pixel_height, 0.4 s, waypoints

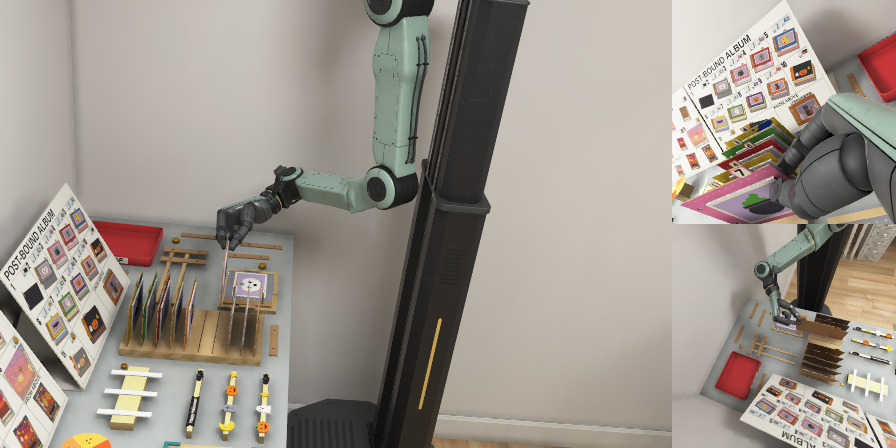R -148 899 1583, -7 34 -94, -97 20 14, 0, tips 18 48 148, 23 64 150, 8 52 79, -13 49 71. Base. Camera 1071, 6 46 89, 99 -12 0

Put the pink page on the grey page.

R234225172503502464500t505528488i505471486m500501498r500502496 B500500500
